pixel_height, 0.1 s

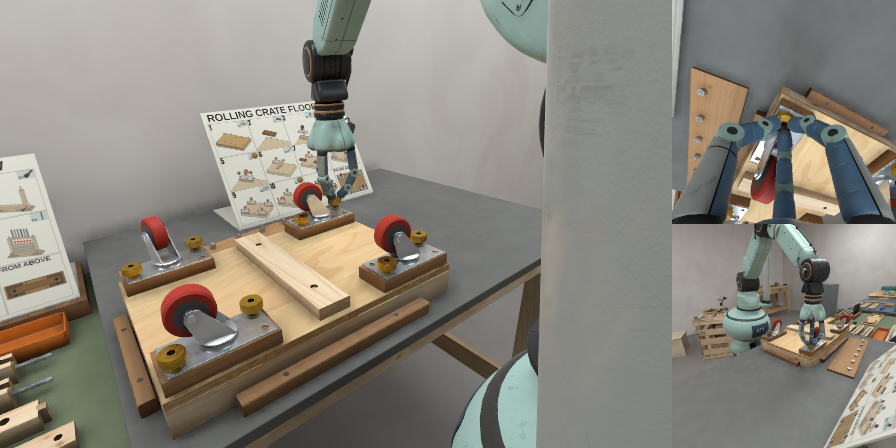R -16 240 751, 1 100 0, 55 0 -83, 9, tips 0 -13 146, 10 8 147, -10 6 147. Base. Camera 352, -2 39 92, 100 5 0

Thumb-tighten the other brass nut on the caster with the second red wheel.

R333189117500476500503t500500500i500501501m497500501 B500500500
